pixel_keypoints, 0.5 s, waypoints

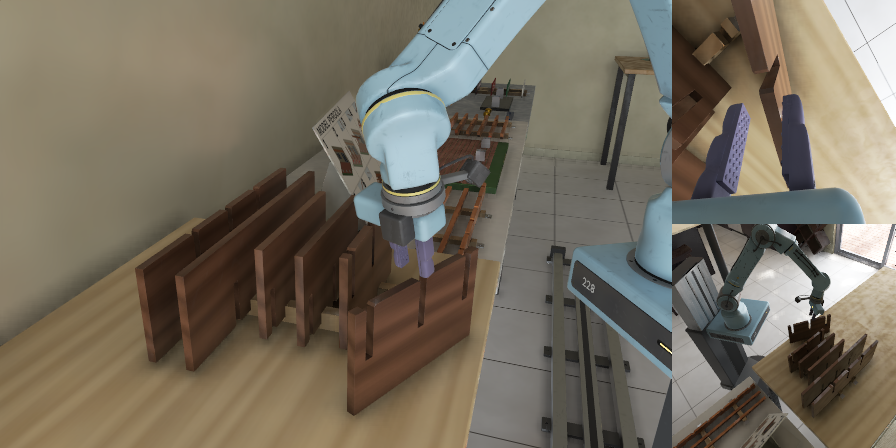R 103 48 691, 19 82 55, 71 28 -65, 26. Base. Camera 482, 0 -92 -39

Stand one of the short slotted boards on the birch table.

R565497541562606536592626538 B500500500
